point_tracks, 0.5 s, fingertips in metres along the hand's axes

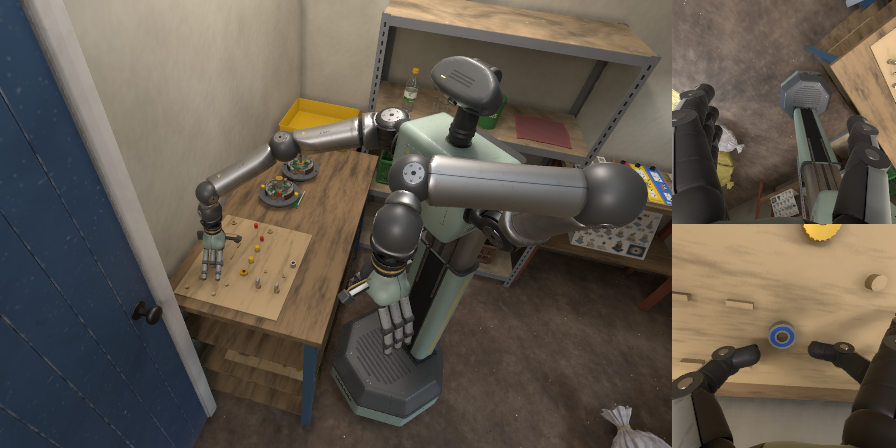R -434 129 1390, -8 75 66, -2 66 -75, 43, tips 0 -31 129, 23 101 131, 0 30 131, -23 103 129. L 75 172 732, -8 71 70, -52 -63 58, 126, tips 0 76 145, 23 -74 147, 0 -74 147, -23 -74 147. Base. Camera 1135, 8 -71 -70
0: (213.4, 234.3, 1.310)
1: (219.6, 251.8, 1.413)
2: (215.4, 264.3, 1.366)
3 thumb: (0.000, -0.031, 0.129)
4 index: (0.023, 0.101, 0.131)
5 middle: (0.000, 0.030, 0.131)
6 ring: (-0.023, 0.103, 0.129)
10: (384.0, 273.1, 0.648)
11: (353.2, 284.2, 0.775)
12: (396.6, 341.8, 0.689)
13 thumb: (0.000, 0.076, 0.145)
14 index: (0.023, -0.074, 0.147)
15 middle: (0.000, -0.074, 0.147)
16 ring: (-0.023, -0.074, 0.147)
base: (0.000, 0.000, 0.000)

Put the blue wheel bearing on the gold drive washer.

0: (213.8, 237.2, 1.321)
1: (220.0, 254.3, 1.424)
2: (215.8, 266.9, 1.376)
4 index: (0.023, 0.103, 0.128)
5 middle: (0.000, 0.029, 0.131)
6 ring: (-0.023, 0.102, 0.130)
10: (383.9, 273.2, 0.648)
11: (353.2, 284.2, 0.775)
12: (396.6, 341.9, 0.689)
